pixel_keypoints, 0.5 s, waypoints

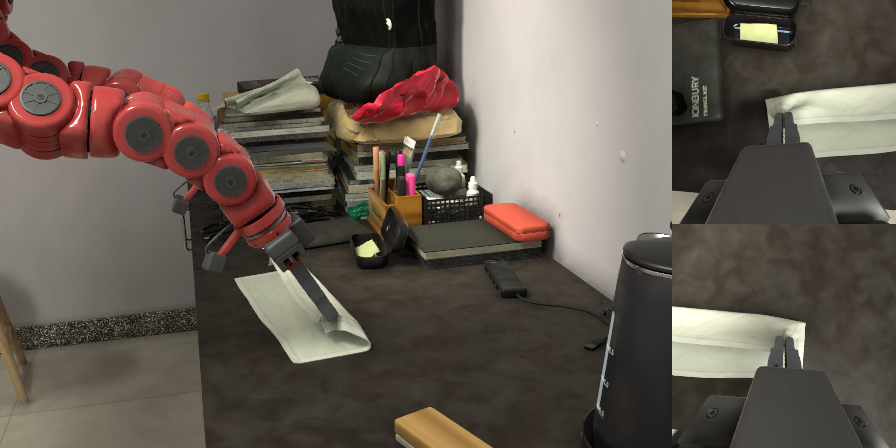R -12 114 1111, 52 76 39, 31 26 -91, 2. L -101 40 1375, 52 76 39, 31 25 -92, 2. Camera 474, -5 -96 -28

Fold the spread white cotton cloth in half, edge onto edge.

R425537491472632494478643490 L383461494426547494423542494
